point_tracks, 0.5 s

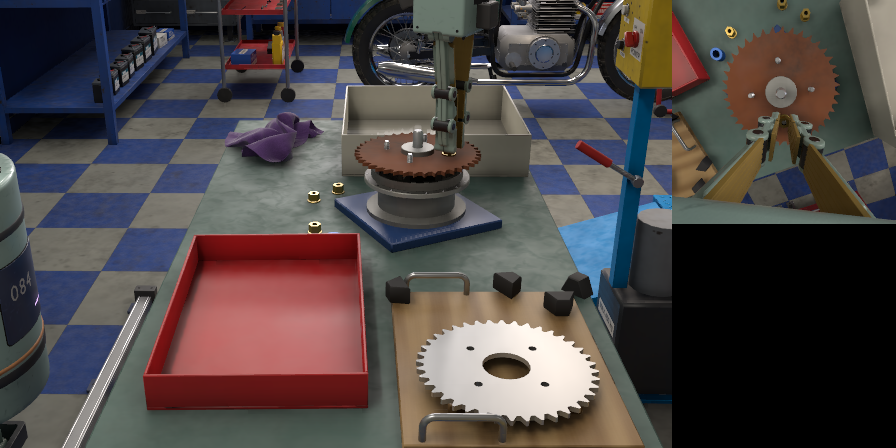R 176 -138 1323, 1 91 41, 53 -35 77, 16. Camera 561, -1 -91 -41
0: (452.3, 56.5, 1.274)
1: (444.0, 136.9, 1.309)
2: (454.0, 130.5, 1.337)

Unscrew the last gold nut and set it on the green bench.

0: (451.8, 56.5, 1.274)
1: (452.0, 136.5, 1.310)
2: (444.9, 130.7, 1.336)
